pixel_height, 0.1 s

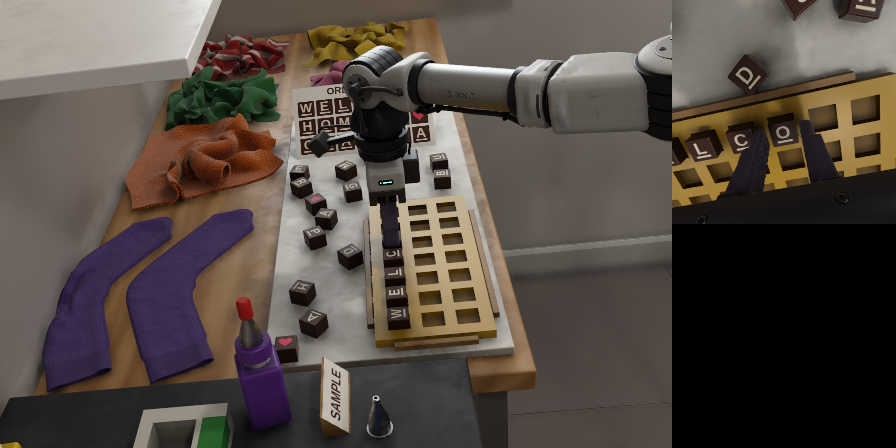R -2 621 945, -1 100 0, 0 0 100, 31. Camera 671, -7 54 84, 99 12 0

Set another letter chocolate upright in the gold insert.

R385214064500494500503
